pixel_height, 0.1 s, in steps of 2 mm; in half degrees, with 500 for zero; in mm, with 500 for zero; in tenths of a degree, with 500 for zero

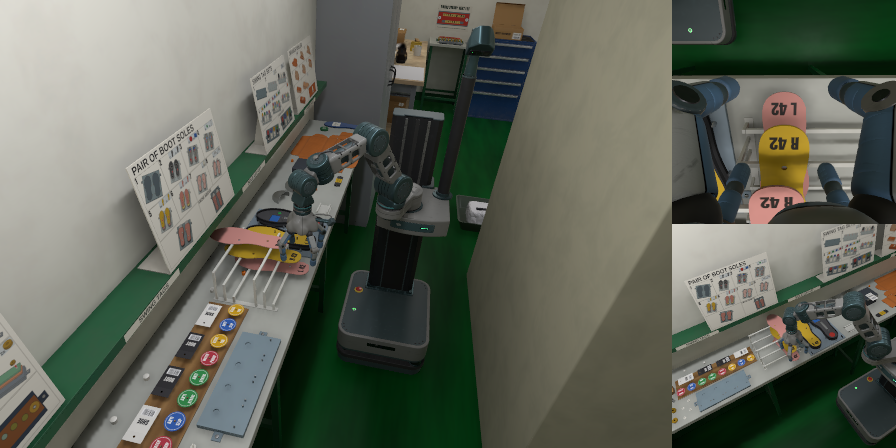R -69 891 1137, 0 100 0, -83 0 -55, 122, tips 0 -70 157, 70 0 158, 0 70 158, -70 0 158. Base. Camera 1855, 3 56 83, 100 -5 0

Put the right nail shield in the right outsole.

R300253473500500500501t500500500i500500500m500500500r500500500 B500500500
